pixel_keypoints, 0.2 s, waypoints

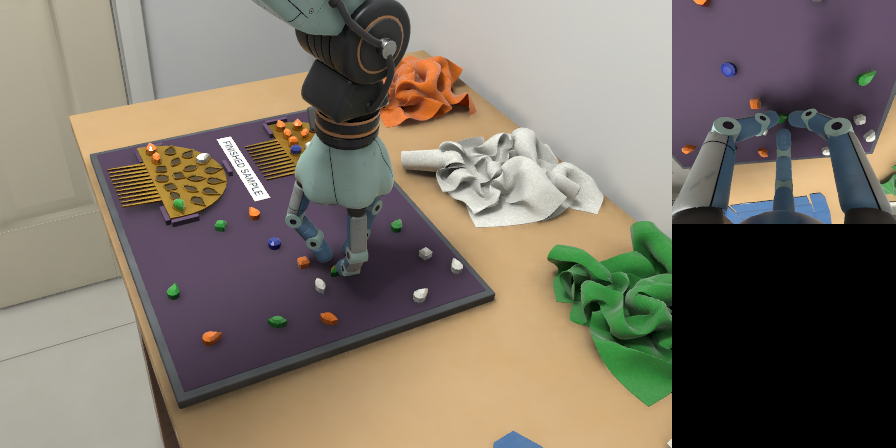R 4 31 745, -4 77 63, 98 16 -14, 15, tips 0 -16 146, 13 7 145, -14 8 145. Base. Camera 1335, 3 -77 -63

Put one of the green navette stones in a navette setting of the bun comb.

R507414508489548507517555508t500500500i499499500m500499500 B501501500
